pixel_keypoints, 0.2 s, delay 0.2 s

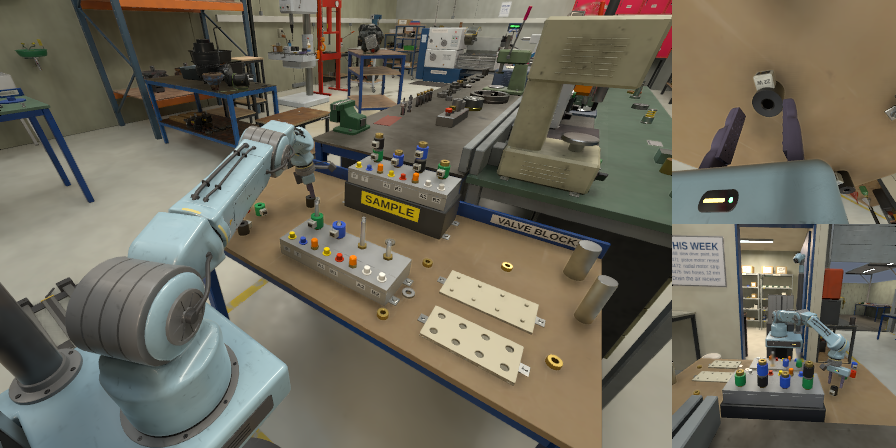R -87 -110 1097, 19 79 59, 29 53 -80, 46. Base. Camera 572, 0 -84 -55

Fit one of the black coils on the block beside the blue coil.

R467413507473451507477463507 B500500500
